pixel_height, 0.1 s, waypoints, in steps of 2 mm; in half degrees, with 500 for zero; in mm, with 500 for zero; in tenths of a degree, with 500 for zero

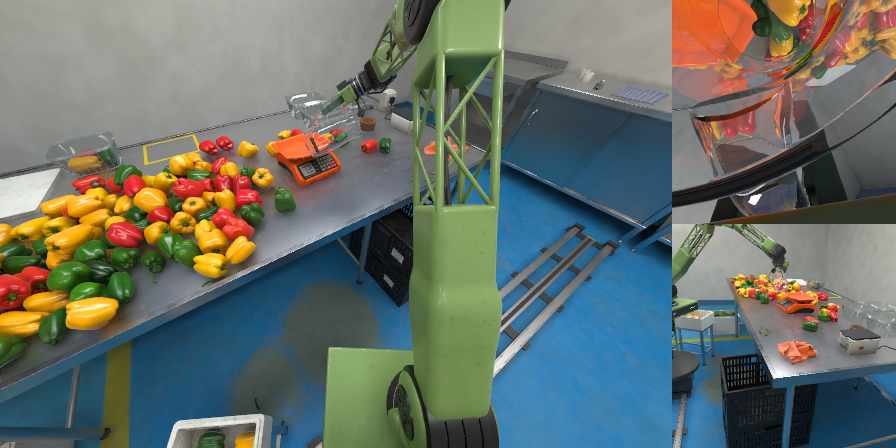R -52 336 889, -84 55 -2, -12 -21 -97, 21. Base. Camera 1449, 0 73 68, 100 0 0

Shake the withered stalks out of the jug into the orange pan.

R310109558503494516481 B501500500
